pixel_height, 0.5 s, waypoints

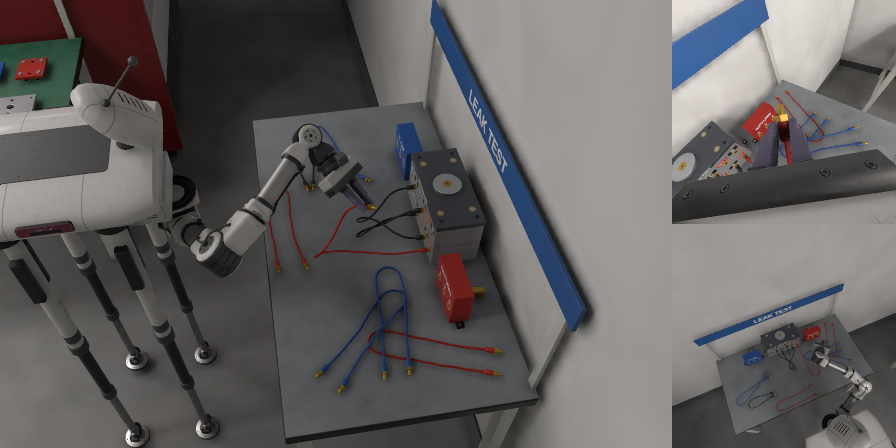R 55 1193 1071, 65 58 -48, -59 0 -80, 15. Base. Camera 1621, -1 76 64, 100 2 0

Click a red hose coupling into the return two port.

R366215393504491506485 B500500500
